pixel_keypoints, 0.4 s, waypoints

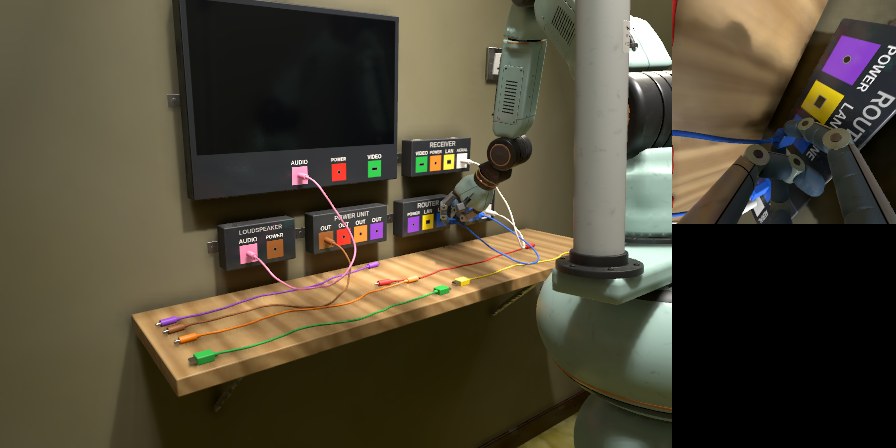R 298 -11 1292, -34 59 73, -34 -80 49, 23, tips 0 28 103, 14 0 145, -16 2 145. Base. Camera 1171, -1 -98 -22

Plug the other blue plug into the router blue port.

R636447505614498508609485502t500500499i479497489m521496489 B500500500
